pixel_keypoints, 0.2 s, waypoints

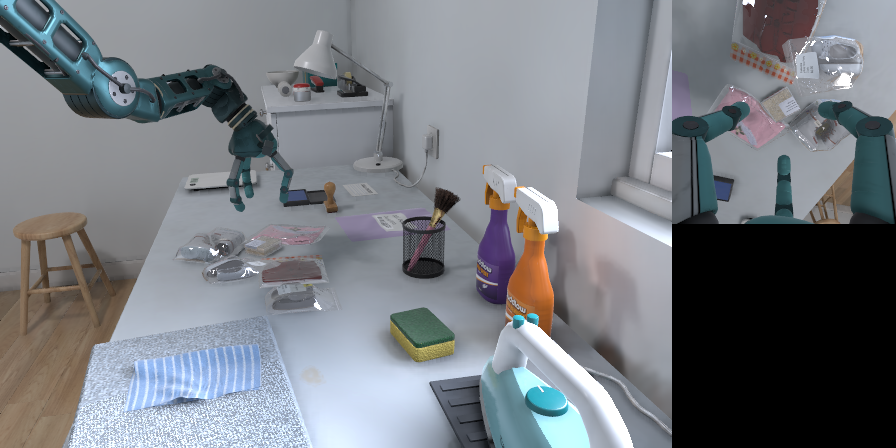R -164 -56 1148, 5 94 33, -100 3 6, 90, tips 0 -53 152, 46 27 152, -46 27 153. Camera 453, -4 -94 -34

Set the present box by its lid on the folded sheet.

R417390506449472506396474506i500500500m500500500
